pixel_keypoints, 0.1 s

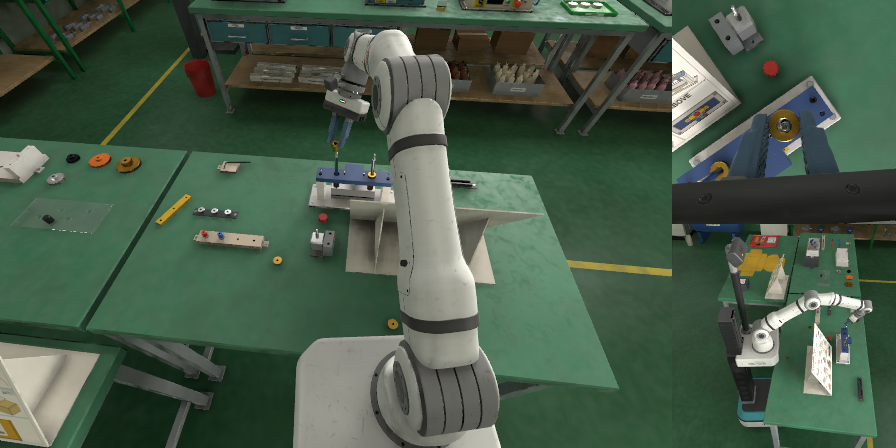R 1 -232 822, -27 82 50, -81 -48 35, 24. Base. Head -2 53. Camera 764, 0 -60 -80

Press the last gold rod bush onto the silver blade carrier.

R513309504503377509497373499 B500500500 E500500
